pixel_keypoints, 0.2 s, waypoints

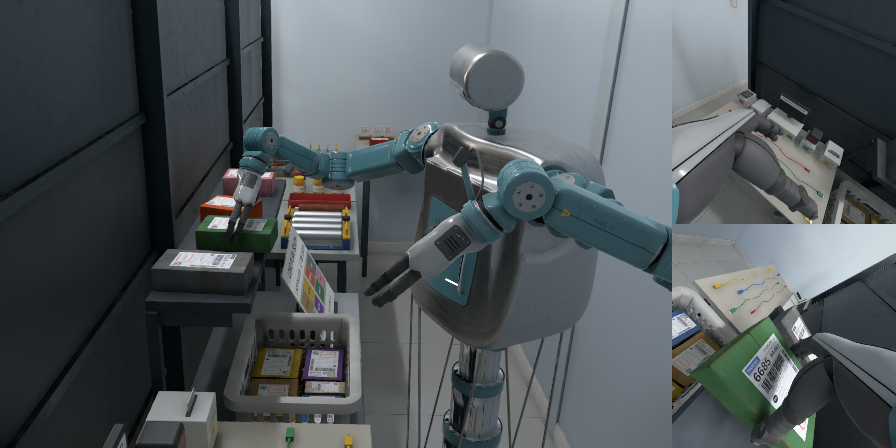R -234 10 1560, -29 88 38, -9 37 -92, 96, tips 14 -13 121, 22 111 121, 4 109 123. L 91 68 956, -43 35 83, 63 -55 55, 96, tips 15 12 123, 21 -106 124, 4 -106 125. Base. Camera 1751, 2 -94 -35

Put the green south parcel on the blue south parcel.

R432439480428494481414519486t499509502i499489504m500497501 L606527500 B500500500
